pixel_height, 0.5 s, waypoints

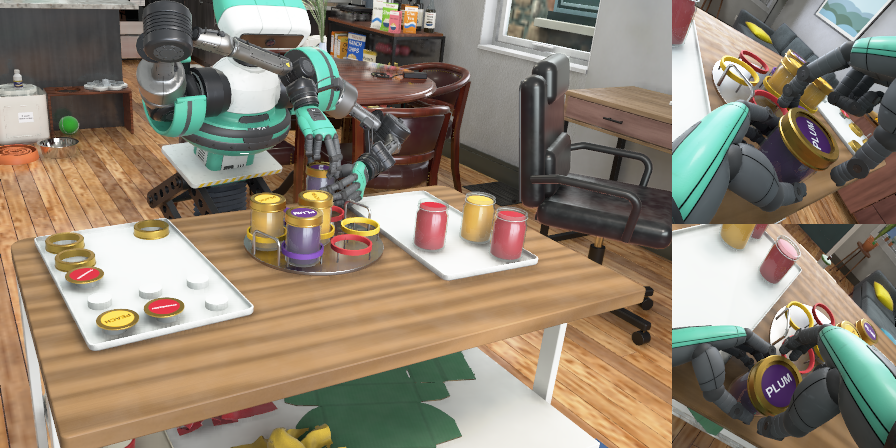R -5 478 1531, 0 100 -1, 54 -1 -84, 80, tips 15 -1 124, 24 93 126, 6 93 125, -10 42 59, -22 40 54. L -6 528 1534, -91 26 -33, -33 2 94, 58, tips 15 -11 124, 21 -84 125, 4 -85 125, -12 -85 122, -27 -80 109. Base. Camera 580, 2 37 93, 100 -6 0

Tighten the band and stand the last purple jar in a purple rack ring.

R321166102501379500499t500501500i499500500m500500500r500499506l500499504 L320187051500500501485t499460489i499522497m501514497r501507499l499500500
